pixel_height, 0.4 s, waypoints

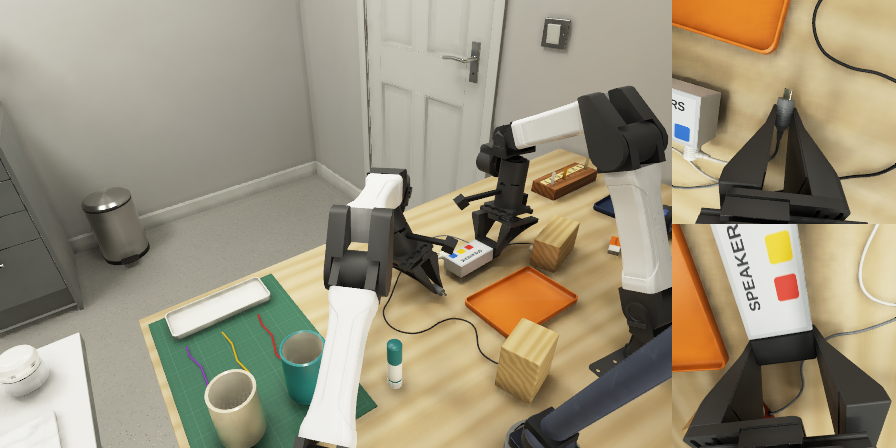R 294 607 817, -10 98 -17, -54 9 84, 52. L 158 613 699, 40 91 -12, -77 27 -58, 15. Camera 644, -4 54 84, 100 8 0

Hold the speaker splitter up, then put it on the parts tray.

R507241082504498509490 L432260093516503487490
